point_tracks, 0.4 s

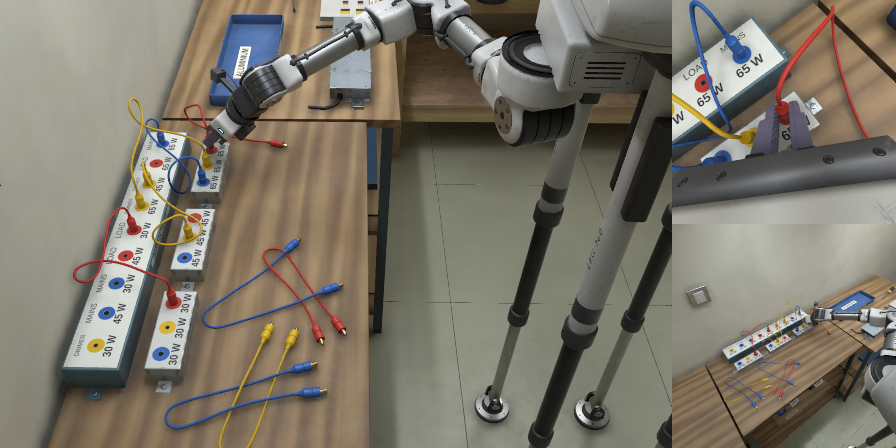R -265 -182 1528, -58 36 73, 44 -62 65, 13. Base. Camera 1804, -1 -73 -69
0: (238.0, 111.3, 1.440)
1: (206.7, 142.0, 1.517)
2: (215.4, 133.5, 1.539)
base: (0.000, 0.000, 0.000)

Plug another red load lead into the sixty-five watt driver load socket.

0: (238.2, 113.5, 1.444)
1: (208.8, 142.3, 1.526)
2: (214.0, 137.2, 1.539)
